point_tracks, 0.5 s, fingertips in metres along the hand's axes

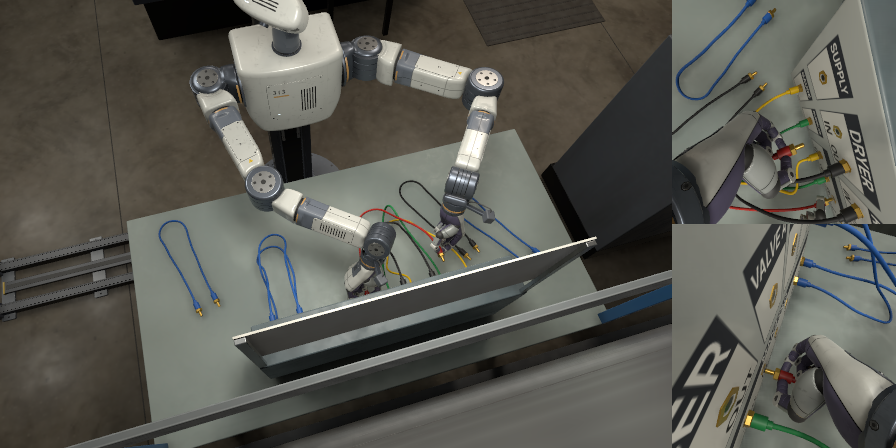R 91 206 1331, 39 63 67, -92 31 25, 3, tips 18 33 107, 19 57 110, 6 45 62, -10 43 55, -22 42 51. L 271 78 1289, -55 79 27, -60 -14 -79, 4, tips 18 -32 107, 18 -57 108, 6 -45 62, -10 -44 56, -22 -42 51. Base. Camera 1350, 2 -39 -92
0: (351.6, 272.9, 1.251)
1: (371.5, 295.8, 1.328)
2: (363.7, 298.1, 1.334)
3 thumb: (0.018, 0.033, 0.107)
4 index: (0.019, 0.057, 0.110)
5 middle: (0.006, 0.045, 0.062)
6 ring: (-0.010, 0.043, 0.055)
7 little: (-0.022, 0.042, 0.051)
10: (462.8, 216.6, 1.257)
11: (433.3, 251.4, 1.280)
12: (437.1, 252.3, 1.299)
13 thumb: (0.018, -0.032, 0.107)
14 index: (0.018, -0.057, 0.108)
15 middle: (0.006, -0.045, 0.062)
16 ring: (-0.010, -0.044, 0.056)
17 little: (-0.022, -0.042, 0.051)
base: (0.000, 0.000, 0.000)

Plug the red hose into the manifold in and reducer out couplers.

0: (353.3, 276.6, 1.246)
1: (372.5, 299.8, 1.323)
2: (365.8, 301.7, 1.328)
3 thumb: (0.018, 0.039, 0.103)
4 index: (0.021, 0.041, 0.100)
7 little: (-0.021, 0.041, 0.051)
10: (462.8, 216.5, 1.257)
11: (433.6, 251.4, 1.281)
12: (436.8, 252.1, 1.297)
13 thumb: (0.018, -0.039, 0.103)
14 index: (0.022, -0.044, 0.100)
